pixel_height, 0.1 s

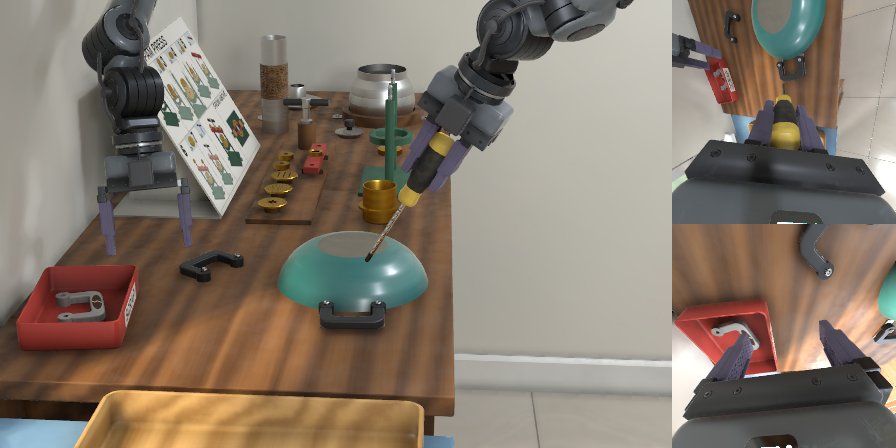R -263 562 1448, 9 95 -28, 99 -5 16, 94. L 106 411 1293, -45 86 22, 79 50 -36, 30. Base. Camera 643, 0 35 94, 100 1 0

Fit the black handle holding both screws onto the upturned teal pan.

R154239082496482497500 L424169232500500500470
